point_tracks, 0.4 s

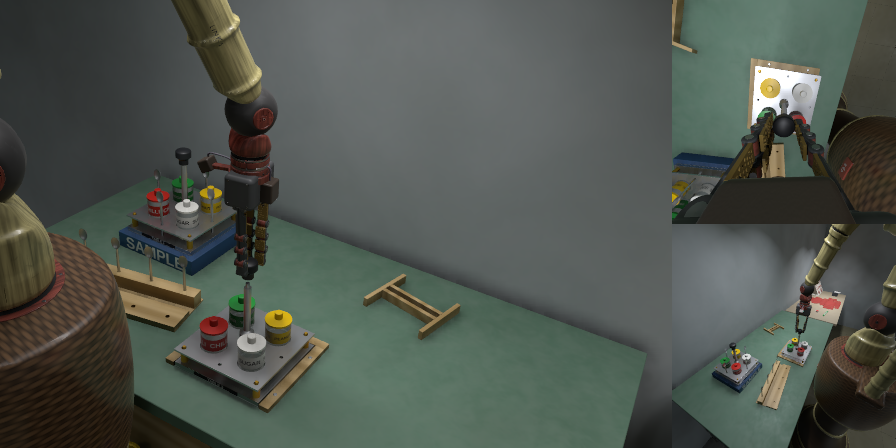R -156 61 1210, -8 86 50, -33 45 -83, 33. Base. Camera 896, 8 -86 -50
0: (248.3, 197.9, 1.150)
1: (253.3, 250.6, 1.232)
2: (240.3, 265.3, 1.188)
base: (0.000, 0.000, 0.000)

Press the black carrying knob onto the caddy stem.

0: (247.3, 206.0, 1.157)
1: (250.3, 260.4, 1.231)
2: (241.9, 270.0, 1.202)
